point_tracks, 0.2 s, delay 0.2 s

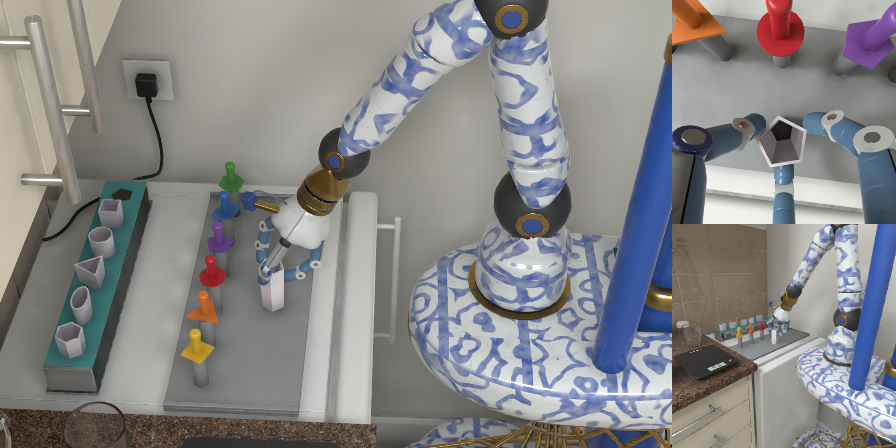R -99 70 1628, -44 68 58, 39 -44 81, 38, tips 0 -26 147, 24 13 147, -24 14 147. Base. Camera 2091, 0 -74 -68
0: (304.3, 215.2, 1.558)
1: (263.4, 276.6, 1.604)
2: (279.5, 259.2, 1.651)
3: (0.000, -0.026, 0.147)
4: (0.024, 0.013, 0.147)
5: (-0.024, 0.014, 0.147)
base: (0.000, 0.000, 0.000)

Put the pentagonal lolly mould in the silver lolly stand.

0: (304.2, 215.2, 1.558)
1: (265.9, 273.9, 1.611)
2: (277.0, 261.8, 1.644)
3: (0.000, -0.020, 0.144)
4: (0.016, 0.009, 0.144)
5: (-0.017, 0.010, 0.144)
